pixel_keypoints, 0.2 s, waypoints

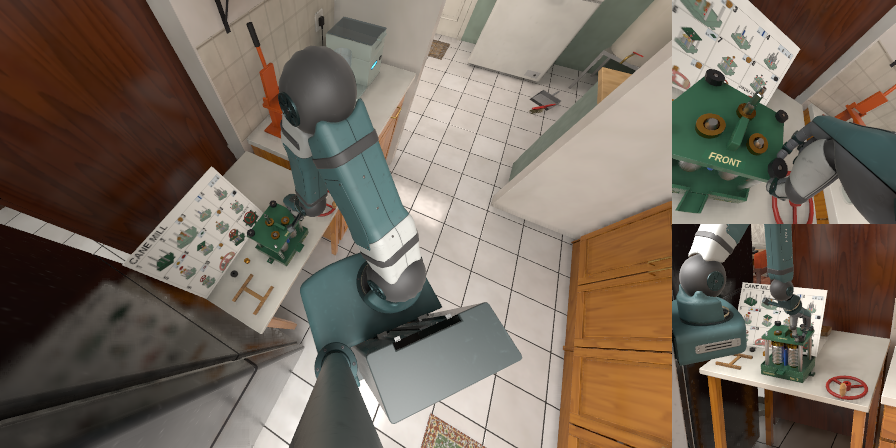R -150 -35 845, 0 44 90, -65 -68 33, 17, tips 13 24 124, 18 68 126, 7 44 72. Base. Camera 929, 0 -44 -90

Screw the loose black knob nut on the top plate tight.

R454459500461488502458481497t485508500i513492500m500500500 B499500500
